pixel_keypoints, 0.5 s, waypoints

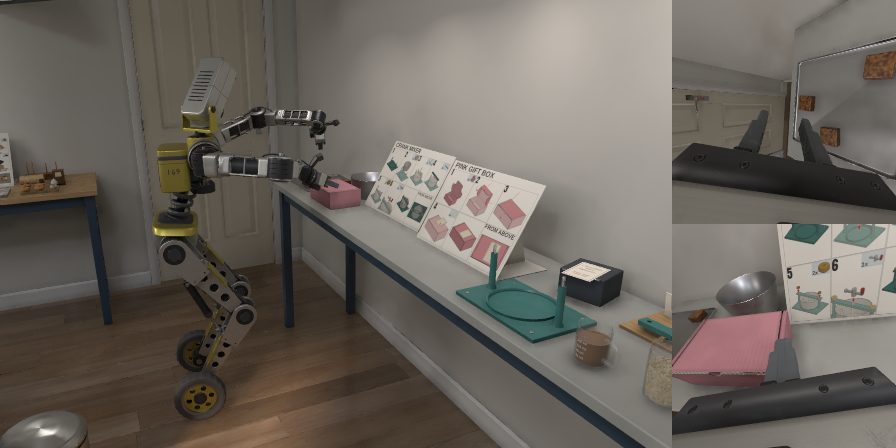R -3 -159 2205, 75 24 62, 58 24 -78, 0. L -77 -392 2598, 0 37 93, 11 92 -37, 44. Base. Camera 632, -1 -95 -31

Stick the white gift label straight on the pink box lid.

R476428499497440500500442500 L482358500 B500500452
